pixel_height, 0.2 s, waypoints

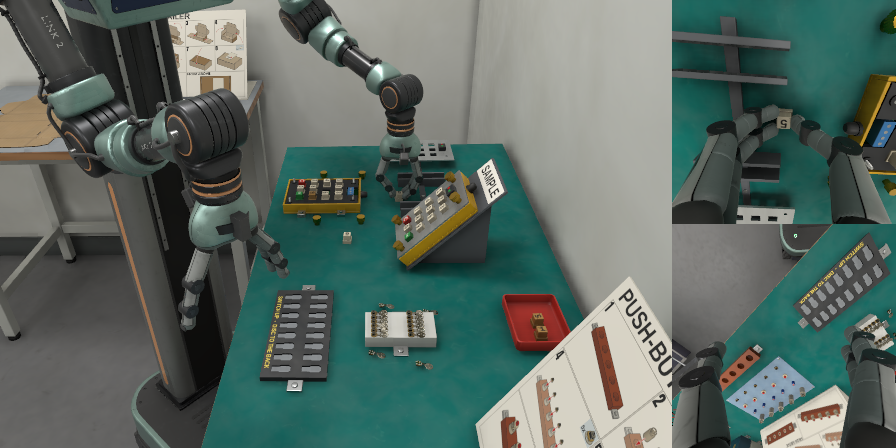R -154 477 595, 0 100 0, 70 0 72, 126, tips 0 -75 146, 12 74 147, -12 74 147. L 120 654 1163, 0 100 0, -100 0 3, 11, tips 0 15 146, 12 -13 147, -12 -13 147. Base. Camera 679, -2 54 84, 100 4 0

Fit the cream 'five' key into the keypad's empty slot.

R235290202500500500500 L398187034500500500489t500496498i500502499m500503499 B500500500
